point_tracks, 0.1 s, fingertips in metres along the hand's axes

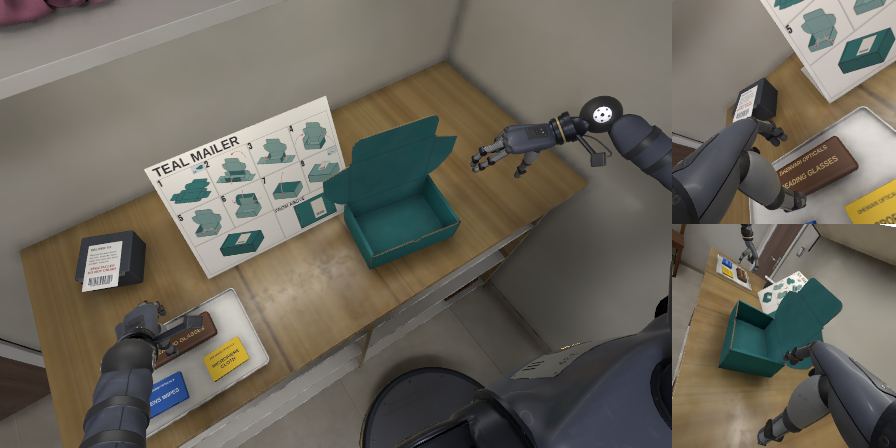R 382 -129 902, -27 48 83, -96 -14 -22, 96, tips 15 -11 123, 23 103 125, 6 105 125, -10 40 73, -21 37 71. L -352 224 788, 1 50 87, 54 72 -42, 77, tips 15 -1 125, 24 -93 126, 6 -93 125, -10 -40 66, -21 -39 60. Base. Camera 870, -1 -50 -86
0: (531.8, 134.2, 0.802)
1: (517.5, 172.8, 0.915)
2: (474.9, 164.2, 0.889)
3 thumb: (0.015, -0.011, 0.123)
4 index: (0.023, 0.103, 0.125)
5 middle: (0.006, 0.105, 0.125)
6 ring: (-0.010, 0.040, 0.073)
7 little: (-0.021, 0.037, 0.071)
10: (138.1, 314.3, 0.684)
11: (173.1, 351.5, 0.767)
12: (156.5, 312.0, 0.808)
13 thumb: (0.015, -0.001, 0.125)
14 index: (0.024, -0.093, 0.126)
15 middle: (0.006, -0.093, 0.125)
16 ring: (-0.010, -0.040, 0.066)
17 little: (-0.021, -0.039, 0.060)
base: (0.000, 0.000, 0.000)

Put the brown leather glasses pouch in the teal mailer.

3 thumb: (0.015, -0.012, 0.123)
4 index: (0.024, 0.106, 0.124)
5 middle: (0.006, 0.107, 0.125)
6 ring: (-0.010, 0.040, 0.067)
7 little: (-0.021, 0.039, 0.062)
10: (138.1, 314.3, 0.684)
11: (173.0, 351.5, 0.767)
12: (156.5, 312.1, 0.808)
14 index: (0.024, -0.092, 0.125)
16 ring: (-0.010, -0.041, 0.065)
